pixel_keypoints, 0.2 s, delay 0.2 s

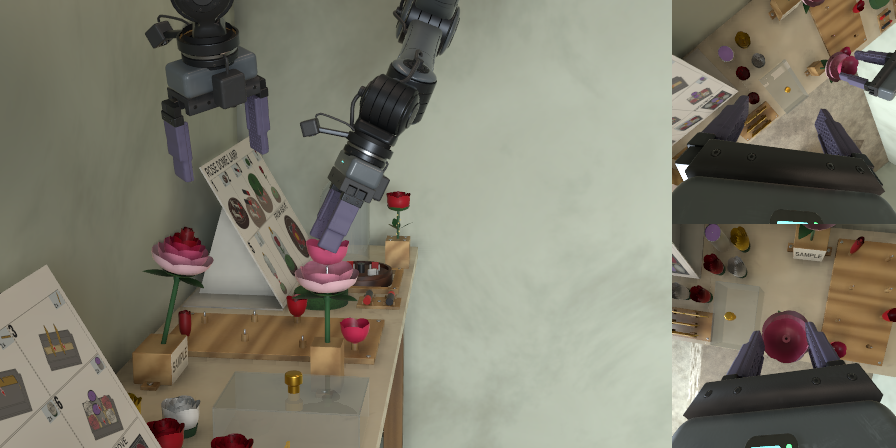R -15 18 1451, -43 89 12, -19 -22 96, 58. L -135 -82 1202, 5 85 52, 80 -35 50, 94. Base. Camera 565, 0 -98 -22

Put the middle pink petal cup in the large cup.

R525430504494551505484532502 L375254500 B500500500
